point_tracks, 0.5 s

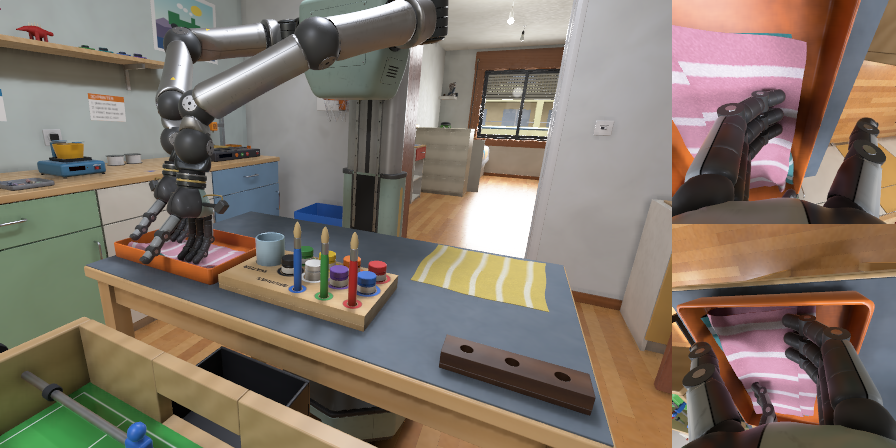R -412 28 882, -12 99 10, 45 -4 89, 83, tips 0 -94 135, 23 7 146, 0 7 146, -23 7 146. L -323 68 762, -11 99 10, -43 4 -90, 84, tips 0 93 135, 23 -8 146, 0 -8 146, -23 -8 146. Base. Camera 318, 2 -96 -29
0: (173.5, 186.4, 0.871)
1: (151.4, 235.8, 0.836)
2: (187.1, 233.1, 0.929)
3: (0.000, -0.094, 0.135)
4: (0.023, 0.007, 0.146)
5: (0.000, 0.007, 0.146)
6: (-0.023, 0.007, 0.146)
10: (189.2, 199.0, 0.750)
11: (164.1, 257.5, 0.715)
12: (203.6, 251.8, 0.808)
13: (0.000, 0.093, 0.135)
14: (0.023, -0.008, 0.146)
15: (0.000, -0.008, 0.146)
16: (-0.023, -0.008, 0.146)
base: (0.000, 0.000, 0.000)

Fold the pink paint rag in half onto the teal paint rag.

0: (173.0, 182.7, 0.868)
1: (150.5, 232.1, 0.833)
2: (186.8, 229.7, 0.927)
3: (0.000, -0.094, 0.134)
4: (0.023, 0.008, 0.146)
5: (0.000, 0.008, 0.147)
6: (-0.023, 0.008, 0.146)
10: (189.3, 192.4, 0.747)
11: (164.2, 250.8, 0.712)
12: (203.8, 245.8, 0.805)
13: (0.000, 0.094, 0.135)
14: (0.023, -0.009, 0.147)
16: (-0.023, -0.008, 0.147)
